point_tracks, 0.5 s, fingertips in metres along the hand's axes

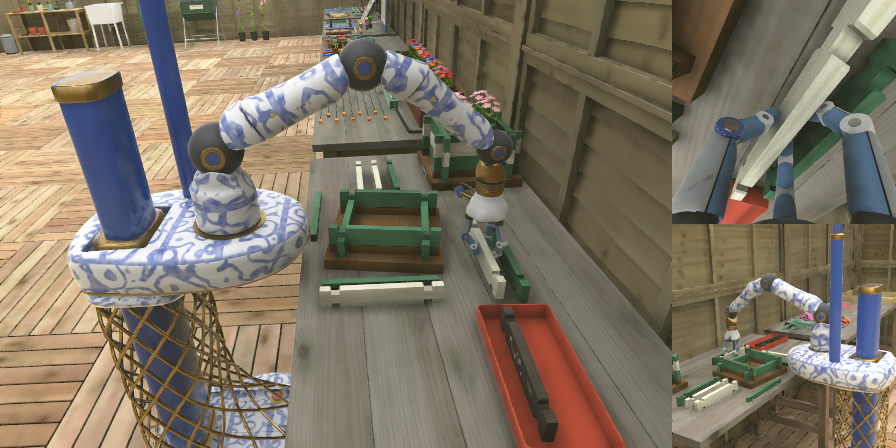R 345 58 1110, 5 87 49, 100 -4 -4, 29, tips 0 -12 148, 23 15 147, -23 16 148. Base. Camera 661, -5 -87 -49
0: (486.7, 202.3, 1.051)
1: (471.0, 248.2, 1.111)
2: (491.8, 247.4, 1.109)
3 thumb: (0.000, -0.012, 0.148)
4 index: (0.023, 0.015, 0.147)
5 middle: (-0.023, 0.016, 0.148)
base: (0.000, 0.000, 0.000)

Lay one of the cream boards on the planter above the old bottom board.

0: (467.9, 162.0, 1.048)
1: (456.1, 209.9, 1.108)
2: (470.7, 209.6, 1.105)
3 thumb: (0.000, 0.004, 0.139)
4 index: (0.019, 0.005, 0.144)
5 middle: (-0.019, 0.005, 0.146)
